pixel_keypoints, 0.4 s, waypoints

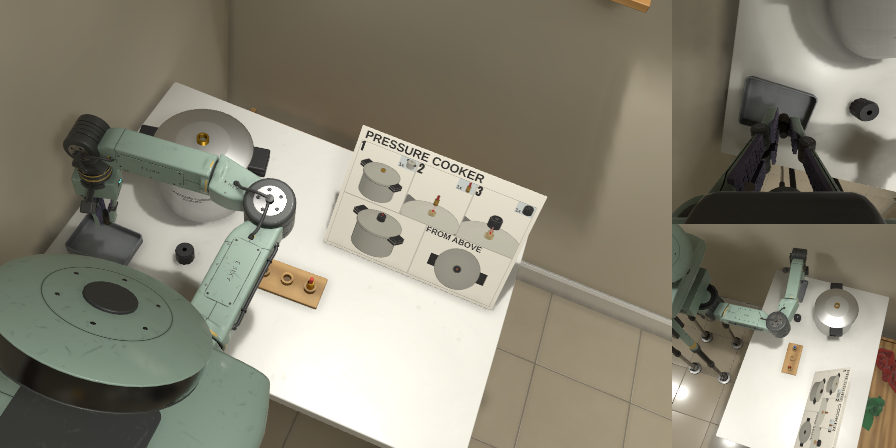R -486 -22 1531, -13 54 83, 99 14 6, 13. Base. Camera 2185, 13 -55 -83

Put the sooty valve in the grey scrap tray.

R255451505258498505268501505 B499500500
